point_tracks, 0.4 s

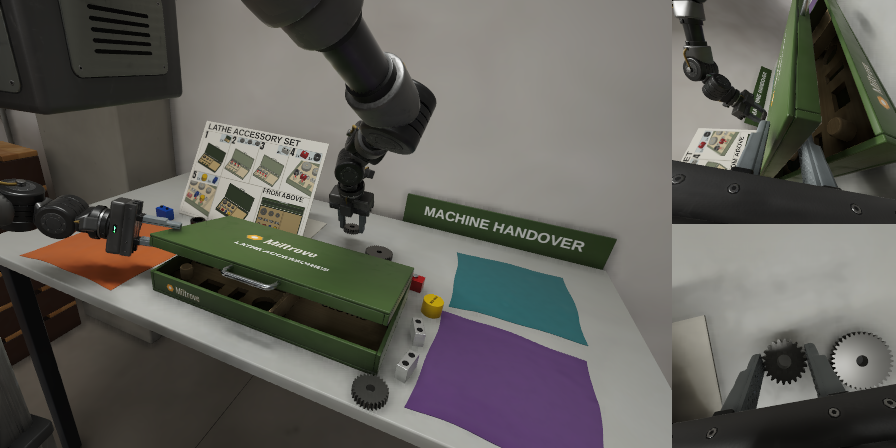R 46 5 1023, 5 70 71, 92 24 -31, 47. L -347 23 772, 95 19 23, -23 95 20, 33. Base. Camera 491, 10 -90 -42
0: (350.4, 192.6, 0.938)
1: (340.5, 222.0, 1.033)
2: (362.4, 227.7, 1.013)
10: (111.3, 223.5, 0.744)
11: (171.1, 245.5, 0.777)
12: (174.7, 222.1, 0.767)
base: (0.000, 0.000, 0.000)

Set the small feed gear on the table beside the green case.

0: (371.6, 188.2, 0.865)
1: (360.0, 220.5, 0.960)
2: (381.8, 226.0, 0.941)
10: (111.4, 223.1, 0.744)
11: (171.2, 245.2, 0.777)
12: (174.8, 221.9, 0.766)
